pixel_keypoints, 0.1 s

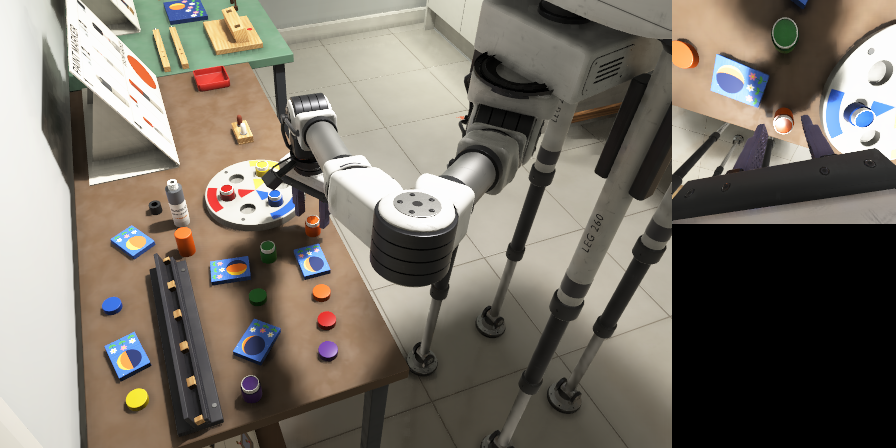R -46 -17 1060, -1 72 70, -81 -41 41, 47. Base. Camera 1534, 1 -72 -70

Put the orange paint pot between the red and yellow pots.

R474422511489505511462484510 B500500500
